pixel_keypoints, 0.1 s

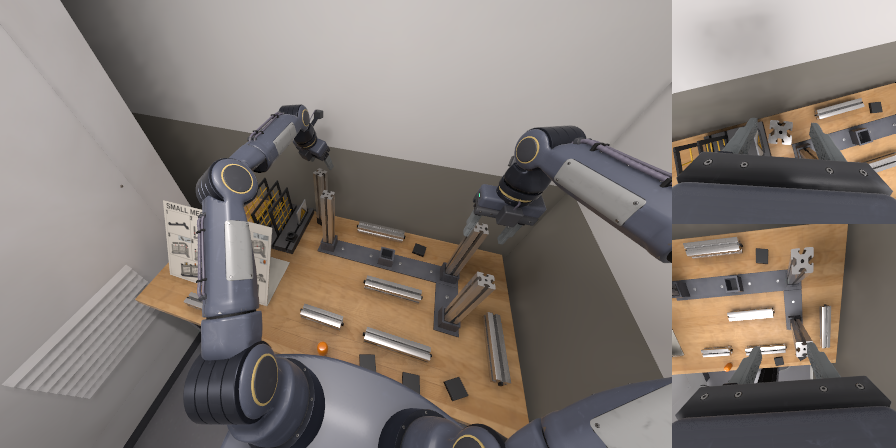R 347 23 563, 0 66 75, 95 23 -20, 65. L -53 -225 873, 28 31 91, 79 45 -40, 75. Base. Camera 840, 0 -66 -75

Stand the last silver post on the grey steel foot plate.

R675456500 L472378505495415505475401504 B500500500
